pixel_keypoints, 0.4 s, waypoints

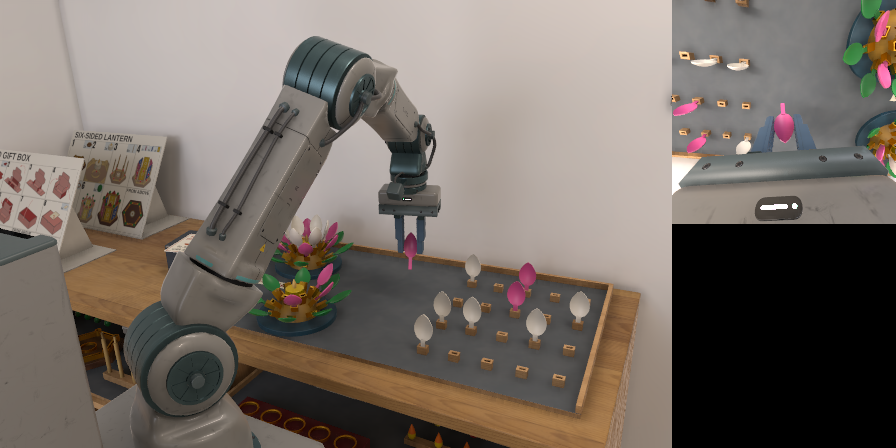R 146 43 1150, 7 92 38, -95 -5 31, 26. Base. Camera 568, -5 -94 -33

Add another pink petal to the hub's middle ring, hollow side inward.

R491425561503514537483514528 B500500500
